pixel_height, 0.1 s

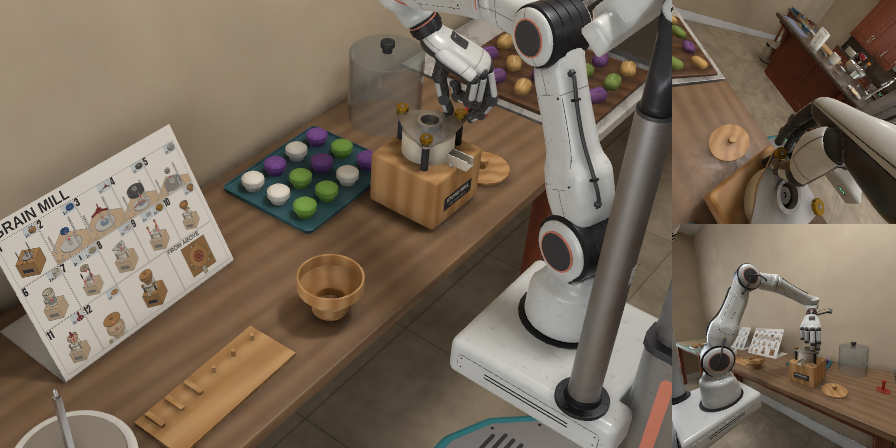R 268 1059 1679, 0 100 -2, 96 -1 -26, 26, tips 22 43 177, 34 90 178, 9 90 178, -14 57 93, -31 56 84. Base. Camera 1275, 1 63 78, 100 -1 0

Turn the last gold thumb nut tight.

R460108216500459501501t499500500i500500500m500499500r500500500l501500500 B500500500
